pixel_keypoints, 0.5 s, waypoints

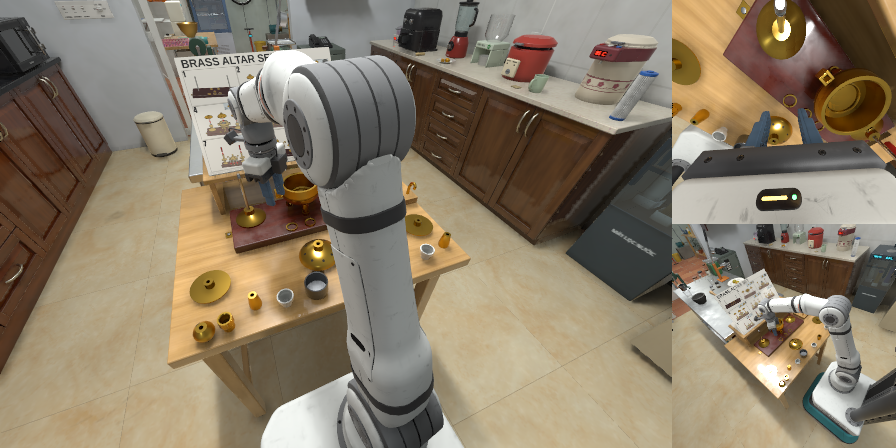R -156 -74 672, 7 74 67, 35 -64 68, 39. Base. Head -23 43. Camera 550, 0 -73 -68

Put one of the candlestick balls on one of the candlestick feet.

R385441398401520394416492411 B500500500
